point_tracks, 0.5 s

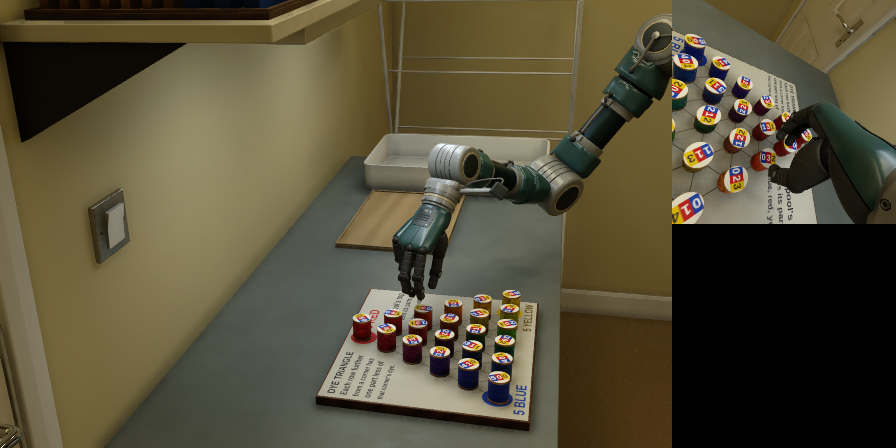R 153 108 1382, 0 94 33, -64 25 -73, 34, tips 15 23 124, 24 72 125, 6 72 125, -10 40 61, -22 39 55. Base. Camera 708, -4 -93 -37
0: (426.1, 220.0, 1.343)
1: (432.2, 280.8, 1.402)
2: (414.9, 290.6, 1.363)
3: (0.015, 0.023, 0.124)
4: (0.024, 0.072, 0.125)
5: (0.006, 0.072, 0.125)
6: (-0.010, 0.040, 0.061)
7: (-0.022, 0.039, 0.055)
base: (0.000, 0.000, 0.000)

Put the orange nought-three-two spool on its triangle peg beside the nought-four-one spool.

0: (426.1, 205.4, 1.334)
1: (437.3, 264.7, 1.404)
2: (409.4, 279.7, 1.342)
3: (0.015, 0.005, 0.124)
4: (0.024, 0.089, 0.125)
5: (0.006, 0.089, 0.125)
6: (-0.010, 0.040, 0.065)
7: (-0.022, 0.039, 0.058)
